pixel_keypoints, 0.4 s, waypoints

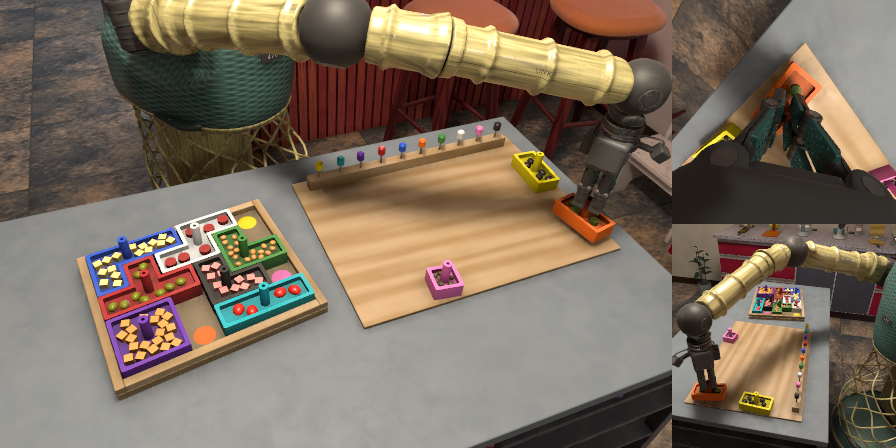R 469 -46 1035, -2 73 68, -62 53 -58, 9. Base. Camera 748, 2 -73 -69

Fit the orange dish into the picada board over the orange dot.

R780334439757417443753427446 B500500500
